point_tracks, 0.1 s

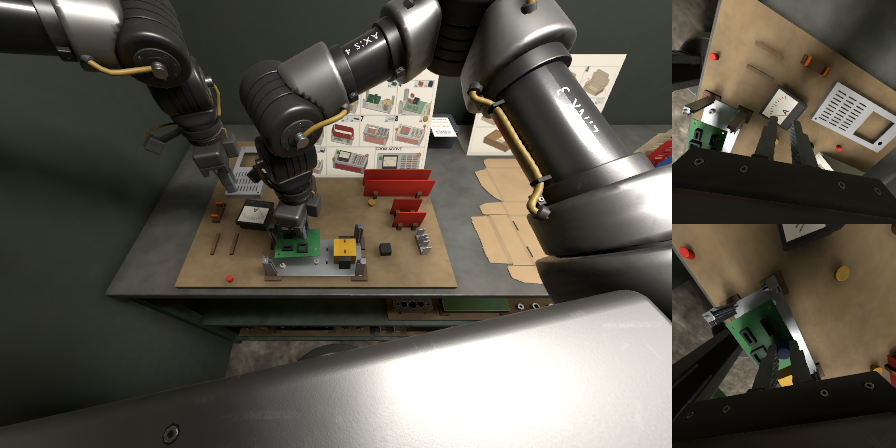R -74 12 519, 0 57 82, 21 -80 56, 16. L -241 -94 528, 0 57 82, -26 -79 56, 19. Base. Head -11 55. Camera 545, 0 -57 -82
0: (294.2, 192.3, 0.421)
1: (299.7, 235.1, 0.509)
2: (304.4, 222.0, 0.530)
10: (205.9, 135.9, 0.430)
11: (229.9, 176.4, 0.539)
12: (230.0, 188.2, 0.517)
base: (0.000, 0.000, 0.000)
head: (-0.192, 0.960)

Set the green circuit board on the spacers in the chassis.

0: (295.9, 202.8, 0.443)
1: (301.6, 239.4, 0.535)
2: (304.5, 232.5, 0.547)
10: (206.0, 136.0, 0.431)
11: (229.9, 176.3, 0.540)
12: (230.0, 188.3, 0.518)
